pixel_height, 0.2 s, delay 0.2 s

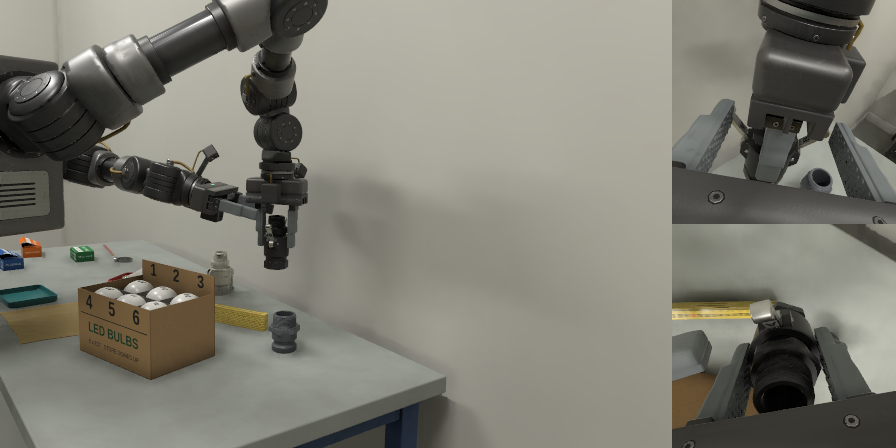R -110 210 1126, 0 100 0, 97 0 -23, 49. L -143 154 1132, 95 21 -23, -23 0 -97, 78. Camera 390, 0 15 99, 100 -3 0

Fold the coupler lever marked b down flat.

R275239180500500500490 L275213231500500500503
